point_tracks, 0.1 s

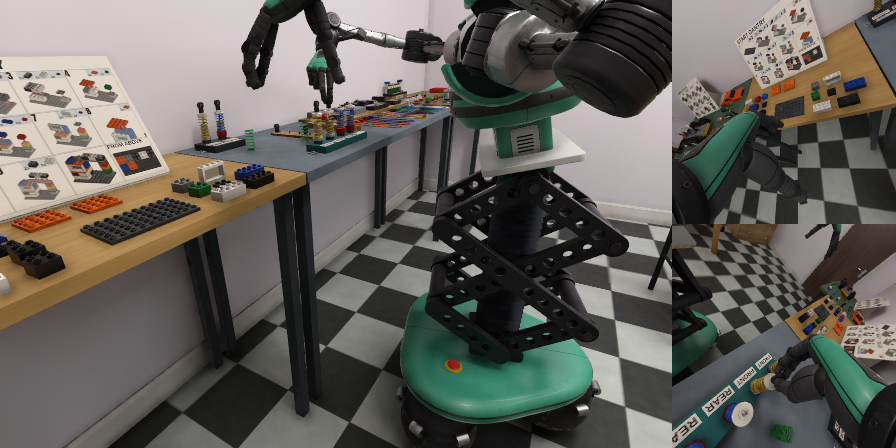R -22 -366 1065, 3 91 40, -19 40 -90, 4, tips 15 37 124, 24 56 125, 7 56 125, -10 43 56, -22 42 51. L -55 -210 522, 4 91 42, 99 1 -12, 96, tips 15 12 123, 21 -106 124, 4 -106 125, -13 -107 122, -28 -104 102. Base. Camera 1042, -3 -91 -41
0: (325.8, 52.3, 1.017)
1: (328.1, 97.3, 1.076)
2: (326.5, 98.0, 1.055)
3: (0.015, 0.037, 0.124)
4: (0.024, 0.056, 0.125)
5: (0.007, 0.056, 0.125)
6: (-0.010, 0.043, 0.056)
7: (-0.022, 0.042, 0.051)
10: (288.4, -23.8, 0.472)
11: (336.9, 74.3, 0.515)
12: (257.4, 77.7, 0.529)
13: (0.015, 0.012, 0.123)
14: (0.021, -0.106, 0.124)
15: (0.004, -0.106, 0.125)
16: (-0.013, -0.107, 0.122)
17: (-0.028, -0.104, 0.102)
base: (0.000, 0.000, 0.000)

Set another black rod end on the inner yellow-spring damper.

0: (325.7, 52.5, 1.017)
1: (329.5, 97.5, 1.073)
2: (325.4, 98.1, 1.059)
3: (0.015, 0.048, 0.121)
4: (0.023, 0.050, 0.123)
5: (0.006, 0.051, 0.122)
10: (288.7, -24.0, 0.472)
11: (337.1, 74.1, 0.515)
12: (257.5, 77.5, 0.529)
